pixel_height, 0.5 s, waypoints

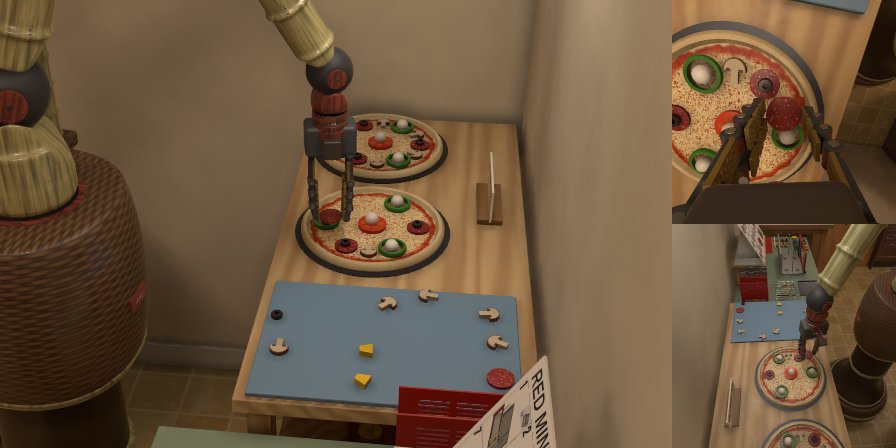R -14 954 1477, 0 100 -1, -100 0 -10, 42. Base. Camera 1042, 0 56 83, 100 0 0

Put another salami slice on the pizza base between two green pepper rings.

R350180076501529500499 B500500500
